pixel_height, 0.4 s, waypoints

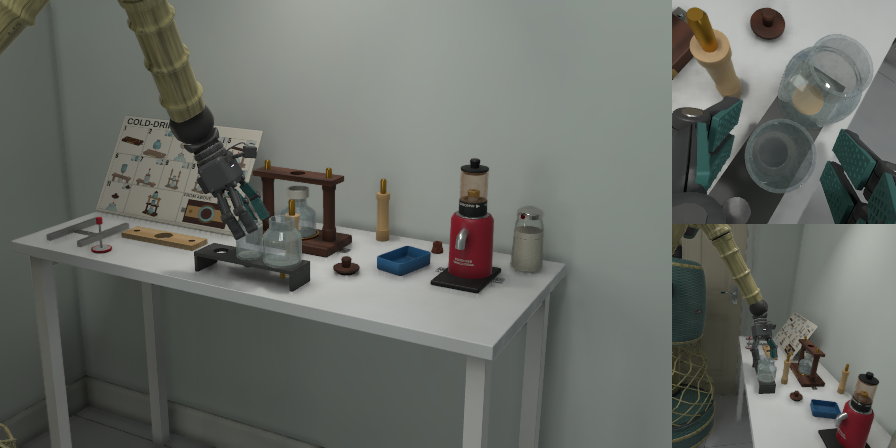R -173 515 1669, 49 87 -9, -19 0 -98, 79. Camera 631, 0 30 96, 100 0 0

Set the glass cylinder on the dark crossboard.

R252225109500500500500
